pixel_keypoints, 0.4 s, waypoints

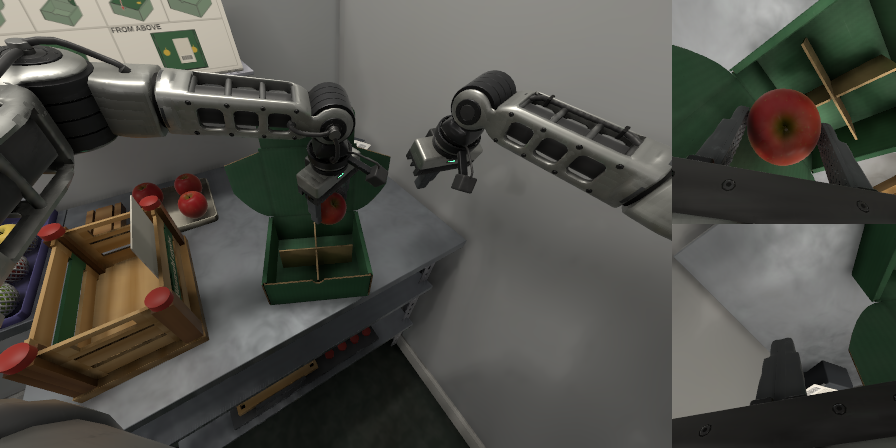R 182 -89 539, -8 37 92, -97 20 -17, 0. L -13 -38 519, -2 53 85, -66 63 -41, 68. Base. Head 13 46. Camera 498, 0 -70 -72

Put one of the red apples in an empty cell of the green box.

R612380500589435501579437499 L502410535486490532512456523 B500500500
